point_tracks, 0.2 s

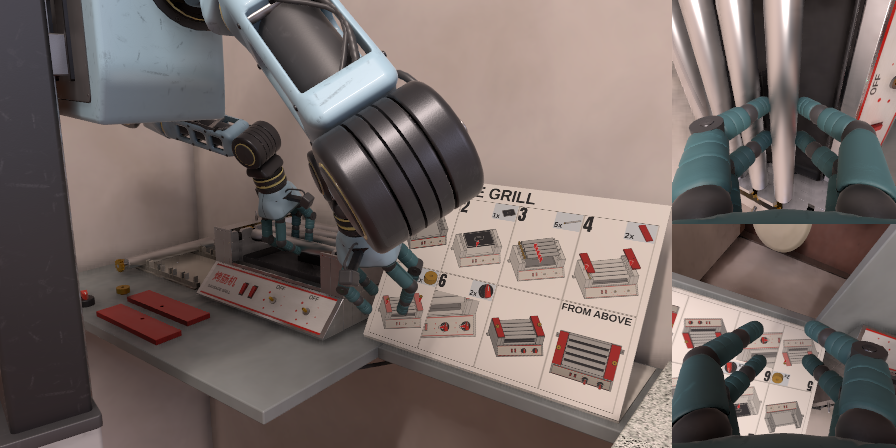R 71 102 838, 29 77 57, -91 4 40, 36, tips 19 -26 131, 19 26 131, -19 26 131, -19 -26 131. L -81 35 1180, 27 80 54, -59 58 -56, 20, tips 19 17 130, 19 -18 131, -19 -18 130, -19 18 130. Base. Camera 445, -1 -97 -24
0: (363.1, 230.2, 0.770)
1: (404.5, 295.6, 0.827)
2: (366.8, 295.3, 0.849)
3: (0.019, -0.026, 0.131)
4: (0.019, 0.026, 0.131)
5: (-0.019, 0.026, 0.131)
6: (-0.019, -0.026, 0.131)
10: (274.2, 190.6, 1.116)
11: (287.9, 246.9, 1.169)
12: (300.5, 234.9, 1.191)
13: (0.019, 0.017, 0.130)
14: (0.019, -0.018, 0.131)
15: (-0.019, -0.018, 0.130)
16: (-0.019, 0.018, 0.130)
base: (0.000, 0.000, 0.000)

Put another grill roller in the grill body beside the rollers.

0: (363.1, 230.3, 0.769)
1: (404.5, 295.6, 0.827)
2: (366.7, 295.3, 0.849)
10: (274.0, 190.5, 1.115)
11: (287.2, 247.3, 1.168)
12: (300.9, 234.3, 1.192)
13: (0.019, 0.020, 0.130)
14: (0.019, -0.021, 0.131)
15: (-0.019, -0.021, 0.131)
16: (-0.019, 0.020, 0.130)
